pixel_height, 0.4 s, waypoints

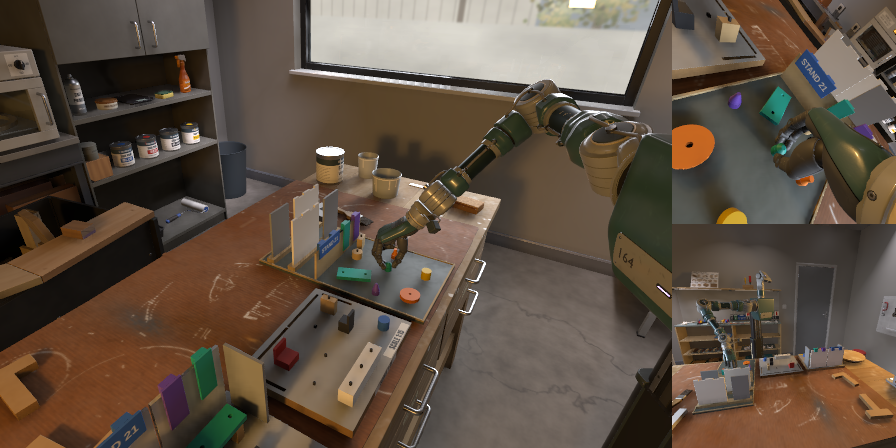R 159 623 907, 0 100 0, -100 0 9, 11, tips 15 34 124, 24 61 125, 6 59 124, -10 40 59, -21 41 54. Base. Camera 656, 1 49 87, 100 -2 0

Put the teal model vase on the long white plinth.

R388259059500504500489t502508498i499494498m500497499r500501497l500501498 B500500500
